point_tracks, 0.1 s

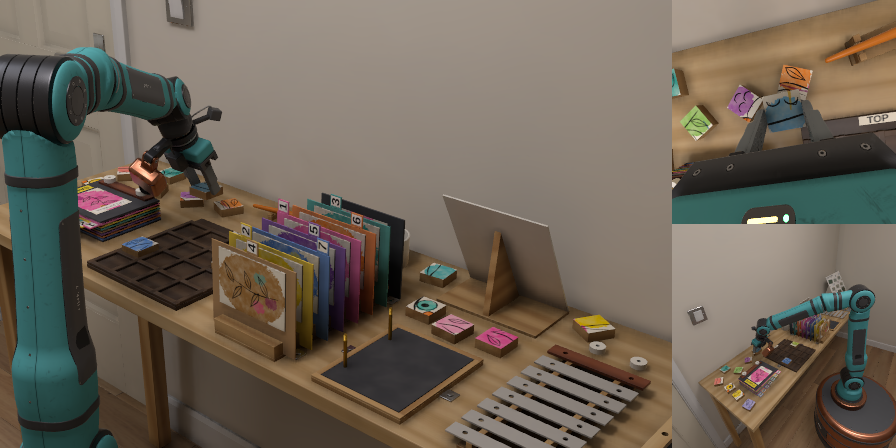R -276 -83 2041, 25 70 67, 78 27 -57, 49. Camera 817, 0 -92 -40
0: (183.1, 140.3, 1.960)
1: (192.0, 179.5, 2.060)
2: (215.0, 187.6, 2.021)

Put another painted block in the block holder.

0: (169.5, 151.9, 1.886)
1: (181.9, 192.6, 1.983)
2: (201.9, 199.9, 1.949)
